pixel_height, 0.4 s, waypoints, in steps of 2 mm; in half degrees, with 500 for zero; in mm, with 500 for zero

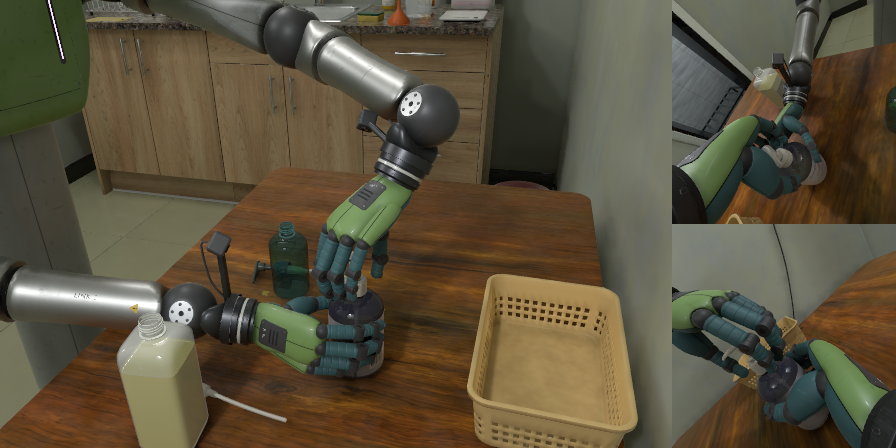R 14 466 625, 84 21 50, 51 0 -86, 61, tips 18 7 124, 22 82 126, 5 83 126, -12 85 121, -27 82 109. L 9 410 633, 2 100 1, 84 -2 54, 54, tips 15 -13 124, 21 -81 126, 4 -84 125, -13 -77 122, -29 -82 110. Camera 1293, -2 46 89, 100 4 0

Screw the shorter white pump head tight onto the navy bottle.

R359318412501500501485t501538493i499479497m500487498r500495500l500498500 L352278441498417501501t500501500i500499500m500502501r500495500l501498499
